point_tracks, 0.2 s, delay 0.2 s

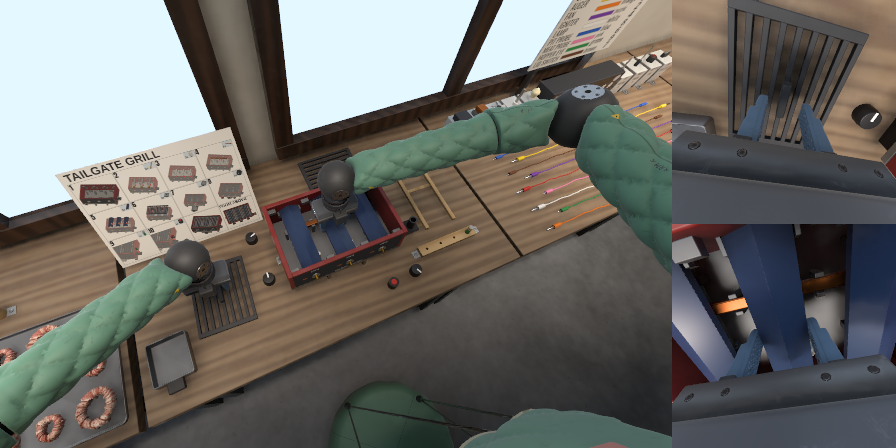R -7 -1 898, -4 47 88, 91 -34 22, 55. L -321 174 855, -4 46 88, 93 -30 20, 40. Base. Camera 905, 4 -47 -88
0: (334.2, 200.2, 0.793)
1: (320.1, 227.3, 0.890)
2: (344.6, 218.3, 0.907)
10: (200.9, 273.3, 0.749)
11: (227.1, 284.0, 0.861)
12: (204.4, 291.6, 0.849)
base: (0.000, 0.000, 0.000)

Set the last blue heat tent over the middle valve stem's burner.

0: (334.1, 200.6, 0.792)
1: (318.3, 228.3, 0.889)
2: (346.3, 218.0, 0.908)
10: (205.6, 278.2, 0.774)
11: (222.8, 290.5, 0.882)
12: (215.3, 293.0, 0.878)
